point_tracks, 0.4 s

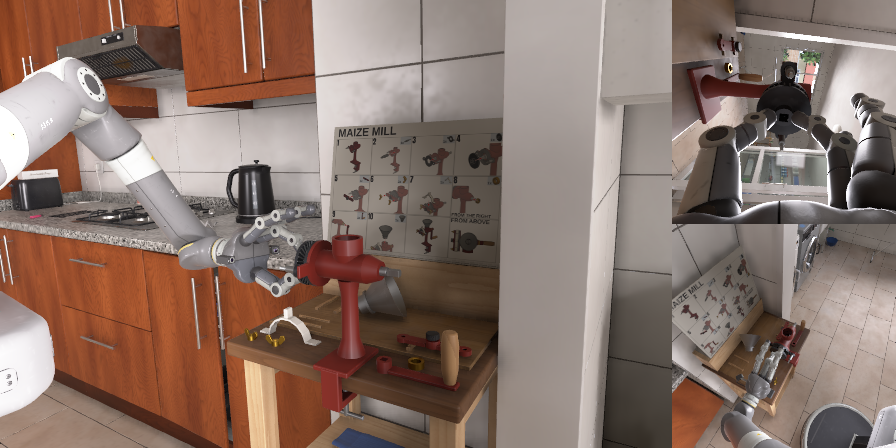R -70 70 886, 83 5 -55, -2 -99 -13, 20, tips 0 -23 175, 30 95 176, 0 20 177, -30 94 176. Base. Camera 389, -4 -98 -18
0: (250.3, 254.3, 0.952)
1: (297.8, 270.5, 0.889)
2: (297.1, 249.7, 0.883)
3: (0.000, -0.023, 0.175)
4: (0.030, 0.095, 0.176)
5: (0.000, 0.020, 0.177)
6: (-0.030, 0.094, 0.176)
base: (0.000, 0.000, 0.000)

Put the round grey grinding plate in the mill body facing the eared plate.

0: (252.4, 254.2, 0.948)
1: (300.1, 266.5, 0.883)
2: (299.7, 253.3, 0.880)
3: (0.000, 0.006, 0.161)
5: (0.000, -0.022, 0.153)
